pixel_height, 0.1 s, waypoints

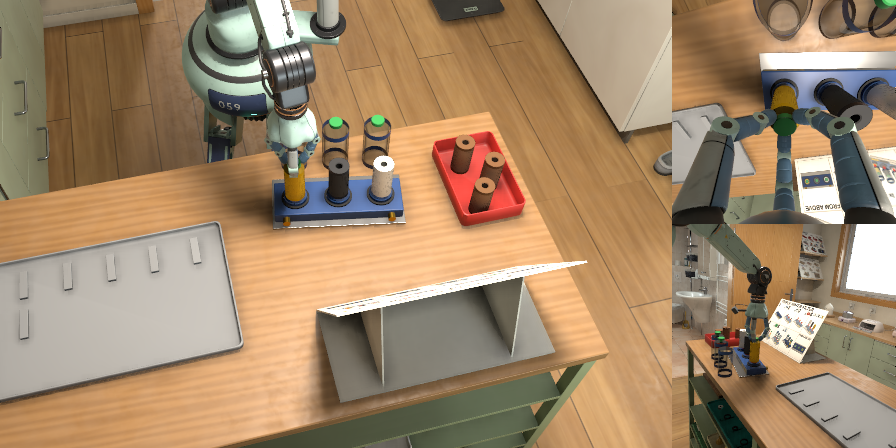R -70 1120 915, -1 100 0, 89 1 -46, 23, tips 0 -18 147, 17 10 147, -18 11 146. Base. Camera 1276, 1 83 56, 100 -1 0

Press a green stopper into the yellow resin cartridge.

R292161153500500500485t500505498i493498498m507497498 B500500500
